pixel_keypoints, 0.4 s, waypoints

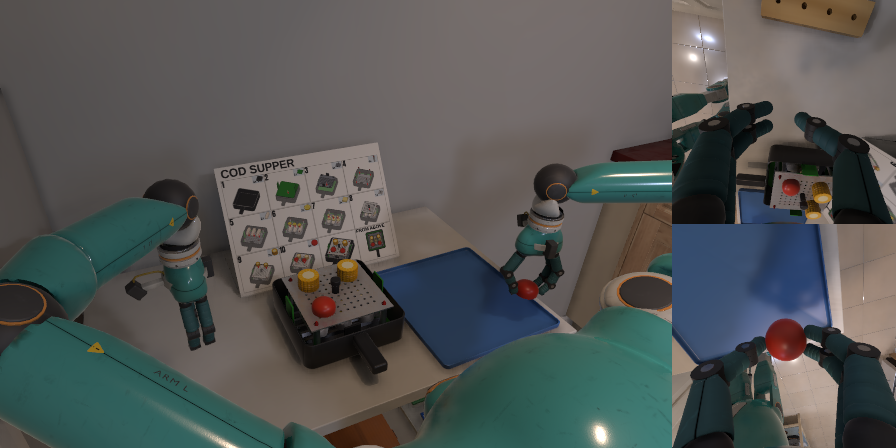R 390 128 964, -1 85 52, 99 -8 15, 39, tips 0 -27 145, 12 29 146, -12 29 146. L -227 174 767, 0 85 52, -48 -45 75, 24, tips 0 20 145, 12 -20 147, -12 -20 146. Base. Camera 712, 0 -86 -52

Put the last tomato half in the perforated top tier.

R621504484602582483622577485t500512497i500490498m500491498 L349570501357647499363669503t500500500i500500500m500501500
